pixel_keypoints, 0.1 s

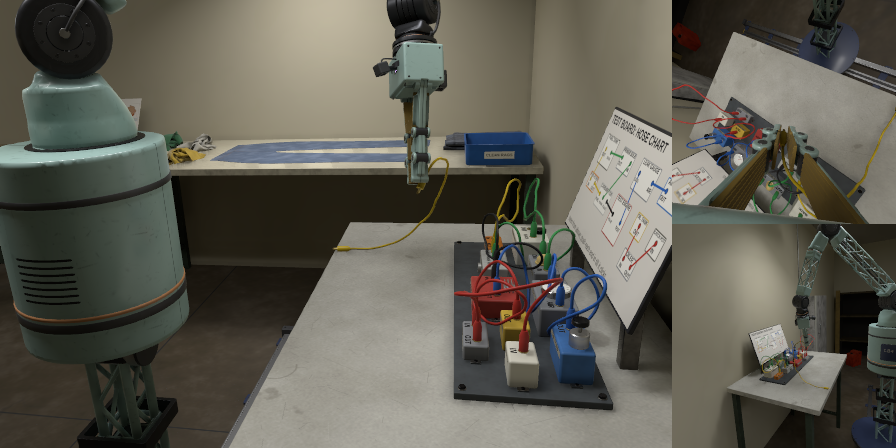R 161 -102 1142, 1 100 -8, -16 8 98, 12. Base. Camera 501, -5 -95 -31

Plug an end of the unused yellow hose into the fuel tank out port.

R596319514601407528600408517 B500500500
